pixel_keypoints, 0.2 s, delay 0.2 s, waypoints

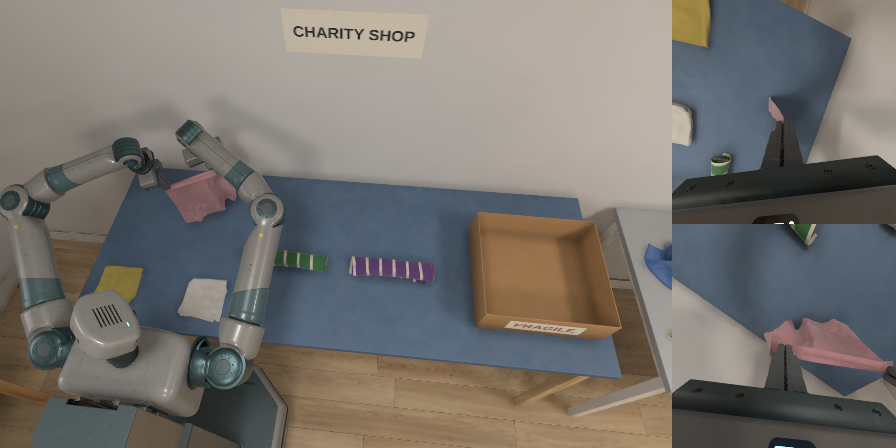R -424 -197 1496, 5 28 96, -92 39 -7, 2. L -599 -136 1464, 4 29 96, -30 -91 28, 2. Base. Camera 2245, -2 -53 -85

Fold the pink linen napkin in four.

R365391482382409484373412485 L307401497324414499324427498 B500499500
